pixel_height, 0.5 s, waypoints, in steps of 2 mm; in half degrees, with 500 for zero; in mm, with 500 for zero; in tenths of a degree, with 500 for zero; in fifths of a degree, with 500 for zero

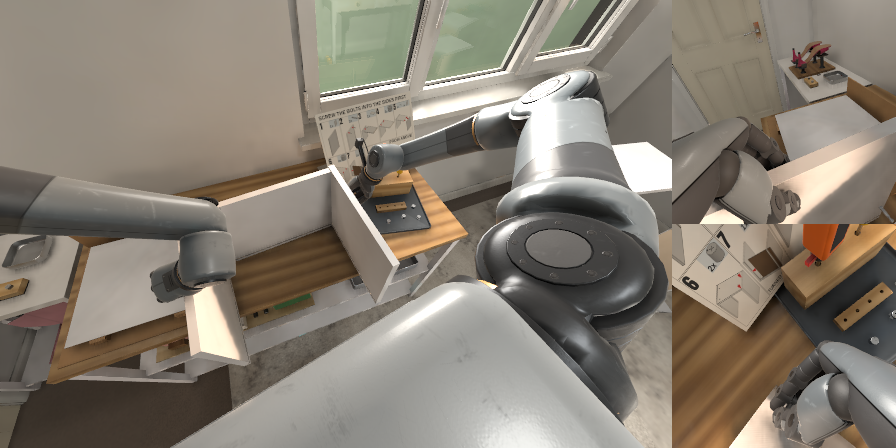R 20 609 527, -79 59 -16, 49 77 42, 0, tips 16 43 121, 24 53 125, 6 52 125, -14 62 120. L -323 499 207, -14 91 40, 92 -3 40, 12, tips 17 -33 123, 25 -61 124, 6 -61 125, -14 -61 121. Base. Head -29 55. Camera 1515, 0 82 57, 100 0 0

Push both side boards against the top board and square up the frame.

R341197453500500499501t500500500i500498500m500499499r500499500 L192273509499500503488t506466485i498520491m500509496r500507497 B500500500 E502500
